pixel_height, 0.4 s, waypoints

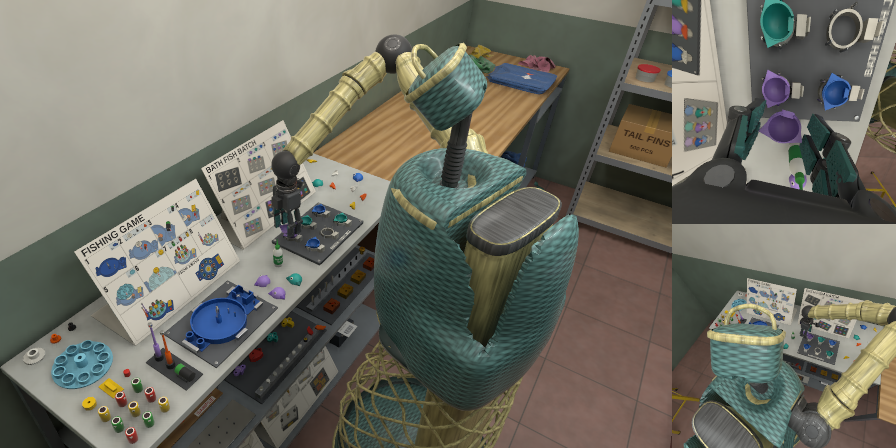R -127 1047 1339, 0 100 0, 68 0 -74, 57. Camera 1137, 2 61 79, 100 -3 0

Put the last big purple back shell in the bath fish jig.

R304220092500568499494
